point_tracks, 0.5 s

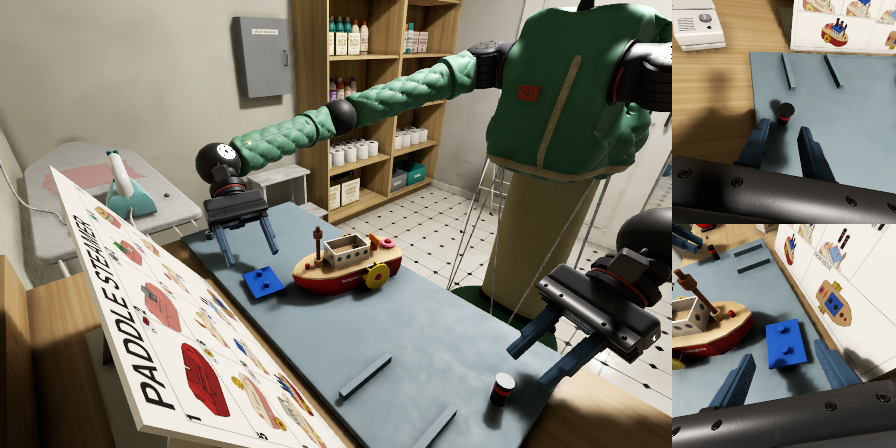R -154 55 612, 42 85 -32, -85 25 -46, 72. L 239 169 401, -71 70 6, -38 -45 81, 35. Camera 1300, 1 -88 -48
0: (231.1, 199.0, 0.650)
1: (274.9, 245.7, 0.633)
2: (226.8, 260.0, 0.591)
10: (607.1, 294.7, 0.394)
11: (513.5, 345.3, 0.423)
12: (552.7, 381.4, 0.379)

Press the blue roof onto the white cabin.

0: (235.0, 208.2, 0.642)
1: (279.4, 255.7, 0.625)
2: (231.0, 271.0, 0.583)
10: (607.2, 294.1, 0.395)
11: (513.5, 344.7, 0.424)
12: (552.6, 380.7, 0.379)
